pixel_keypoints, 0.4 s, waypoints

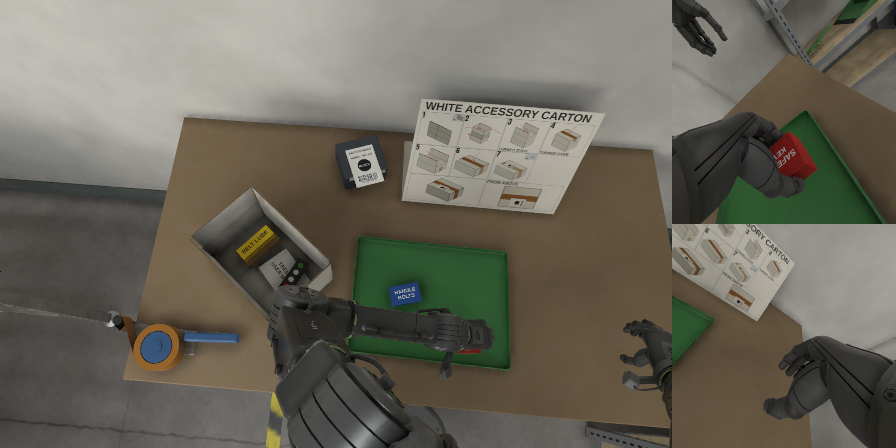R 576 237 803, 2 29 96, 39 -88 26, 41, tips 13 12 105, 18 67 105, 3 66 105, -10 66 103, -23 68 92. L 310 276 948, 3 32 95, -100 0 3, 43, tips 12 -10 104, 17 -65 105, 3 -65 106, -11 -66 102, -23 -60 92. Base. Camera 1066, 0 -32 -95

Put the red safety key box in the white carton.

R836676500785702499792653501t500500500i500500500m500500499r500500500l500500500 L609645391601652406625648393t501475496i500514498m501510498r501503500l500500500 B500500500
